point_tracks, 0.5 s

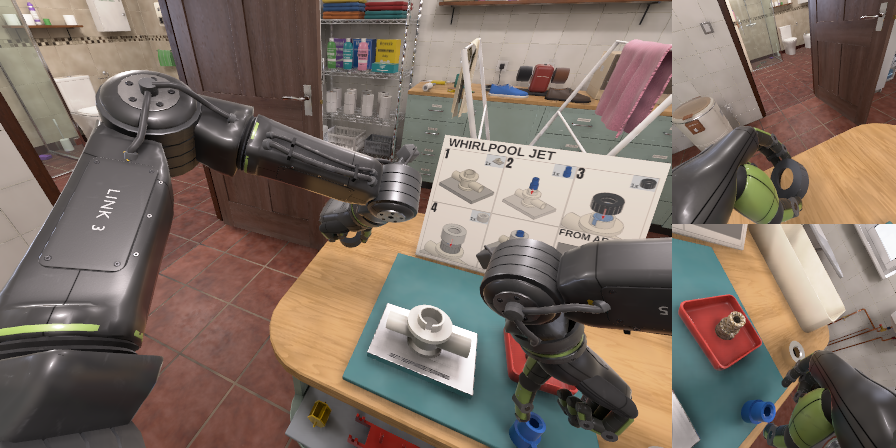R 271 240 371, -8 92 37, 99 10 -2, 33, tips 15 14 125, 15 79 126, 7 43 74, -10 40 66, -21 39 60. L 30 17 606, 18 53 83, 86 32 -39, 42, tips 14 -18 124, 23 -75 125, 6 -75 126, -10 -43 56, -22 -42 51. Base. Camera 489, 0 -83 -56
0: (588.5, 339.4, 0.326)
1: (529.0, 411.0, 0.372)
2: (571.3, 415.8, 0.370)
3: (0.015, 0.014, 0.125)
4: (0.015, 0.079, 0.126)
5: (0.007, 0.043, 0.074)
6: (-0.010, 0.040, 0.066)
7: (-0.021, 0.039, 0.060)
10: (340.2, 196.0, 0.506)
11: (363.2, 236.5, 0.594)
12: (336.4, 226.5, 0.618)
13: (0.014, -0.018, 0.124)
14: (0.023, -0.075, 0.125)
15: (0.006, -0.075, 0.126)
16: (-0.010, -0.043, 0.056)
17: (-0.022, -0.042, 0.051)
base: (0.000, 0.000, 0.000)

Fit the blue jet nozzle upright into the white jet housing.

0: (609.5, 355.6, 0.307)
1: (537.6, 417.6, 0.364)
2: (569.9, 407.7, 0.378)
4: (0.015, 0.080, 0.126)
5: (0.007, 0.044, 0.074)
7: (-0.021, 0.039, 0.059)
10: (340.4, 196.0, 0.506)
11: (360.2, 235.3, 0.596)
12: (339.6, 227.6, 0.615)
13: (0.018, -0.056, 0.111)
14: (0.022, -0.055, 0.120)
15: (0.006, -0.055, 0.119)
17: (-0.021, -0.041, 0.052)
